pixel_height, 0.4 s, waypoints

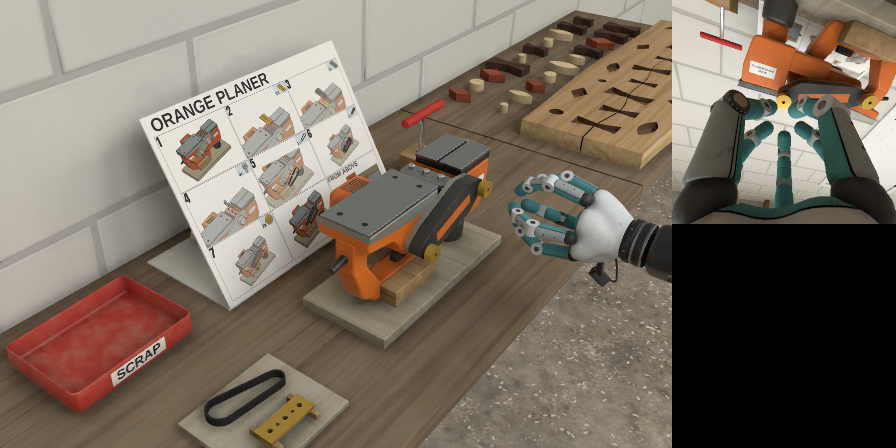R 264 543 893, -78 0 63, -50 -60 -62, 31, tips 0 -27 145, 21 -7 144, 13 18 144, -12 18 144, -21 -7 144. Base. Camera 698, 0 54 84, 100 0 0

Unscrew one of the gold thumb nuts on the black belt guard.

R523201155500500500506t500500501i505498502m504505502r496505502l495498502 B500500500
